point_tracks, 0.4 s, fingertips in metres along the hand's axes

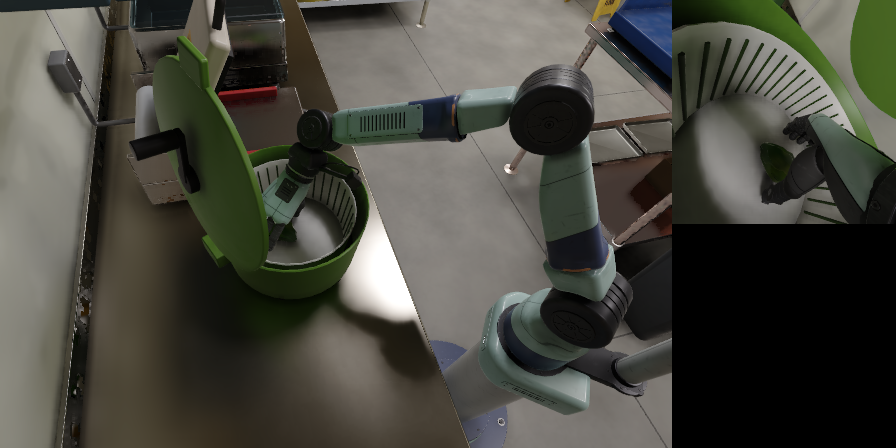R -117 10 856, -21 49 84, -53 67 -52, 89, tips 15 -6 124, 21 98 125, 4 97 125, -13 95 122, -28 97 106. Camera 776, 7 -56 -82
0: (287.2, 197.7, 0.754)
1: (295.7, 211.4, 0.884)
2: (265.9, 245.2, 0.827)
3 thumb: (0.015, -0.006, 0.124)
4 index: (0.021, 0.098, 0.125)
5 middle: (0.004, 0.097, 0.125)
6 ring: (-0.013, 0.095, 0.122)
7 little: (-0.028, 0.097, 0.106)

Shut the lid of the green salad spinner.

0: (288.1, 192.1, 0.742)
1: (296.3, 207.6, 0.871)
2: (265.8, 241.2, 0.813)
3 thumb: (0.015, -0.005, 0.125)
4 index: (0.021, 0.099, 0.125)
5 middle: (0.004, 0.099, 0.125)
6 ring: (-0.013, 0.099, 0.122)
7 little: (-0.028, 0.099, 0.105)
